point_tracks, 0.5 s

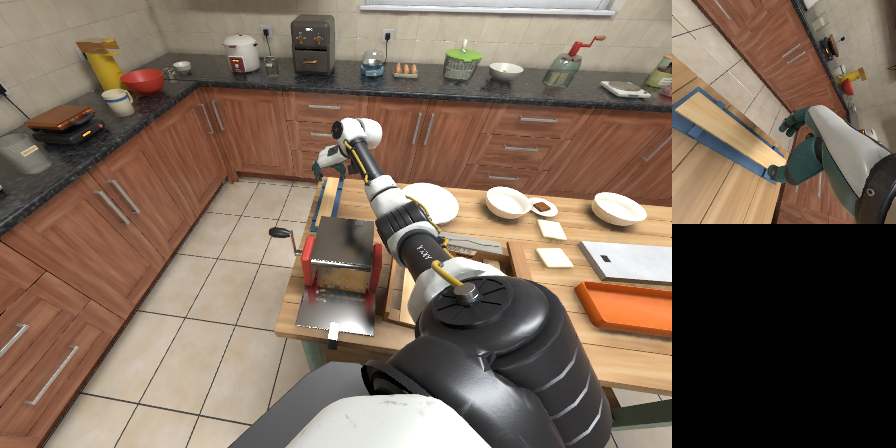R -17 -158 868, 5 43 90, -99 -13 11, 56, tips 15 11 125, 24 82 126, 7 83 125, -10 40 66, -21 39 60. Base. Head -41 48. Camera 655, 0 -67 -74
0: (327.3, 152.7, 0.760)
1: (341.0, 177.8, 0.864)
2: (318.9, 175.4, 0.872)
3: (0.015, 0.011, 0.125)
4: (0.024, 0.082, 0.126)
5: (0.007, 0.083, 0.125)
6: (-0.010, 0.040, 0.066)
7: (-0.021, 0.039, 0.060)
base: (0.000, 0.000, 0.000)
head: (-0.719, 0.831)

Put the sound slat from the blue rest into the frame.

0: (325.0, 165.8, 0.785)
1: (337.9, 188.2, 0.890)
2: (317.9, 186.2, 0.897)
3: (0.015, 0.014, 0.124)
4: (0.024, 0.081, 0.126)
5: (0.007, 0.080, 0.125)
6: (-0.010, 0.041, 0.065)
base: (0.000, 0.000, 0.001)
head: (-0.716, 0.831)
